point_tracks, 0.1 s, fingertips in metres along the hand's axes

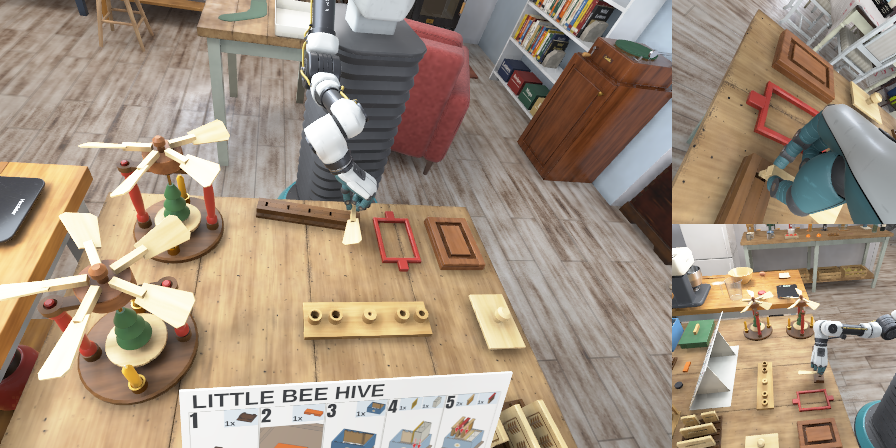R 48 -45 926, -16 69 71, 98 18 5, 1, tips 15 34 124, 16 56 125, 6 44 67, -9 40 59, -21 39 54. Base. Camera 714, 17 -65 -74
0: (363.9, 168.4, 0.842)
1: (349.8, 204.9, 0.926)
2: (357.8, 206.4, 0.927)
3 thumb: (0.015, 0.034, 0.124)
4 index: (0.016, 0.056, 0.125)
5 middle: (0.006, 0.044, 0.067)
6 ring: (-0.009, 0.040, 0.059)
7 little: (-0.021, 0.039, 0.054)
base: (0.000, 0.000, 0.000)

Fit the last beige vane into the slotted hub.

0: (362.7, 164.6, 0.831)
1: (348.5, 202.0, 0.915)
2: (356.2, 203.7, 0.916)
3 thumb: (0.017, 0.048, 0.120)
4 index: (0.018, 0.043, 0.120)
5 middle: (0.006, 0.044, 0.065)
6 ring: (-0.010, 0.041, 0.057)
7 little: (-0.021, 0.040, 0.052)
